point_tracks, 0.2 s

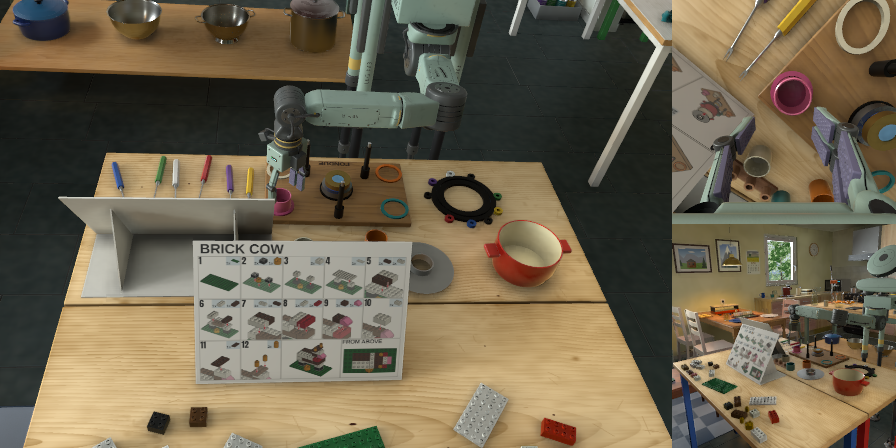R -126 -84 1525, -10 70 71, 66 -49 57, 72. Base. Camera 1139, 9 -70 -71
0: (286.2, 150.5, 1.440)
1: (270.2, 197.3, 1.499)
2: (296.9, 180.2, 1.551)
base: (0.000, 0.000, 0.000)

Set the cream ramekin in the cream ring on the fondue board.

0: (293.6, 163.5, 1.408)
1: (277.1, 210.7, 1.467)
2: (304.2, 192.8, 1.520)
